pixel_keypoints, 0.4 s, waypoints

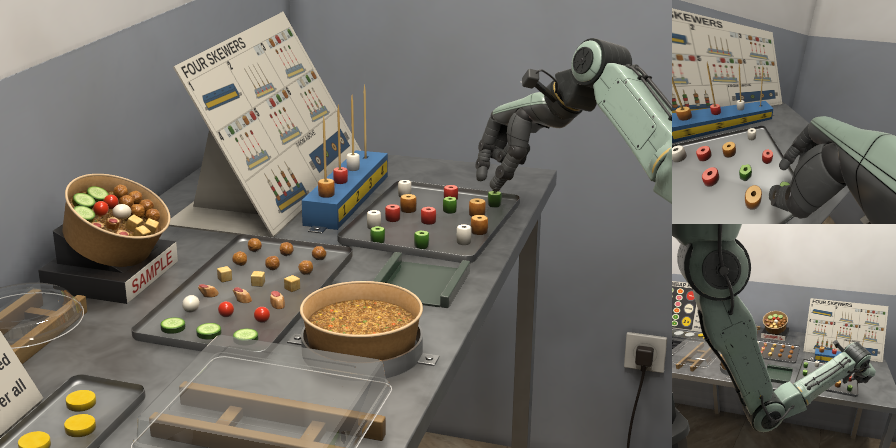R 251 -79 1804, -38 90 22, -32 -36 88, 15, tips 19 32 148, 21 79 150, 8 53 89, -13 49 80. Base. Camera 672, -2 -93 -38

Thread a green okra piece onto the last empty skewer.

R691328499666434499658426496t500500500i500500500m500499501r500500500 B500500500
